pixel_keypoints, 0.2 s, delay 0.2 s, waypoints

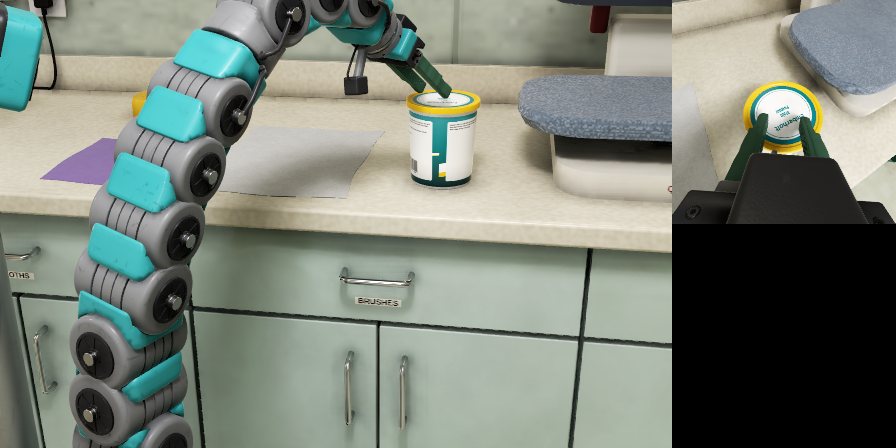R 138 -199 1301, 55 36 75, 72 26 -65, 36. Camera 1361, -2 -92 -39

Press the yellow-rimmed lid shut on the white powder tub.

R546248499573306499603315499
